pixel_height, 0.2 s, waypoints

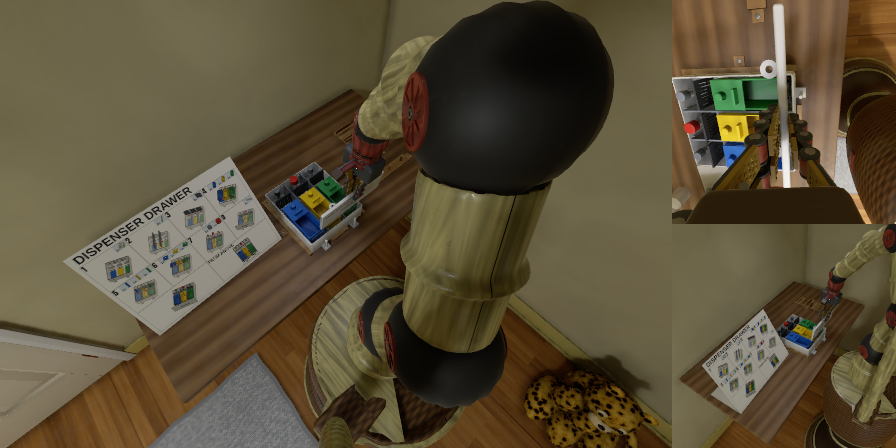R 51 689 486, -9 99 11, 66 14 -74, 9. Base. Camera 860, 0 87 49, 100 0 0

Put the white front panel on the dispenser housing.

R354211155501500501491 B500500500
